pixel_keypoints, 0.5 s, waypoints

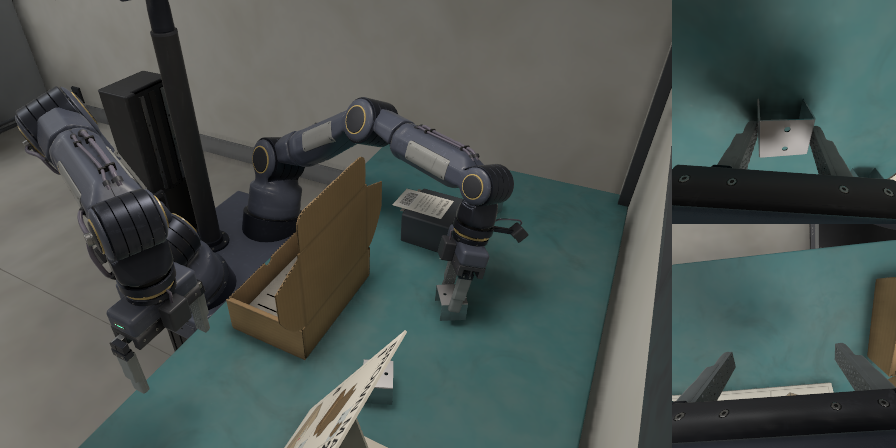R -230 179 728, 4 80 59, 50 -53 68, 110. L 215 133 966, -17 89 42, 1 43 -90, 57. Base. Camera 724, -4 -80 -59

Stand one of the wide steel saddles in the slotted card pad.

R316596500 L629509495616609500608580491 B500500500
